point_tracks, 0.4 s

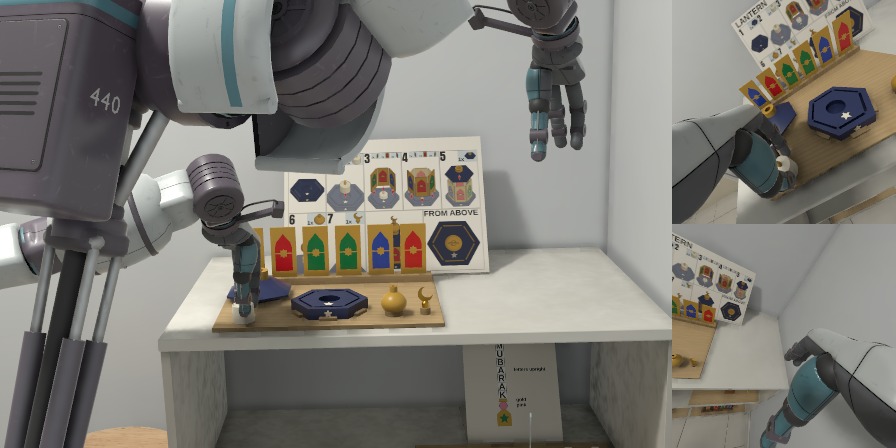R 322 -120 1353, 4 98 21, 49 -20 85, 119, tips 21 -14 152, 30 130 154, 6 130 154. L -156 133 1590, 4 97 22, -3 22 -97, 28, tips 22 -33 153, 30 -79 155, 6 -82 155. Base. Camera 513, -4 -98 -21
0: (553.5, 59.9, 1.327)
1: (538.1, 148.6, 1.294)
2: (565.3, 136.3, 1.412)
3: (0.021, -0.014, 0.152)
4: (0.030, 0.130, 0.154)
5: (0.006, 0.130, 0.154)
10: (241.0, 232.7, 1.564)
11: (243.6, 304.0, 1.567)
12: (247.1, 295.7, 1.613)
13: (0.022, -0.033, 0.153)
14: (0.030, -0.079, 0.155)
15: (0.006, -0.082, 0.155)
base: (0.000, 0.000, 0.000)

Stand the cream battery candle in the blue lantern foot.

0: (553.5, 59.9, 1.327)
1: (538.1, 148.5, 1.294)
2: (565.3, 136.2, 1.412)
5: (0.006, 0.130, 0.155)
10: (240.6, 229.3, 1.562)
11: (244.0, 299.2, 1.573)
12: (246.3, 293.7, 1.604)
13: (0.023, -0.046, 0.150)
14: (0.030, -0.070, 0.152)
15: (0.006, -0.076, 0.153)
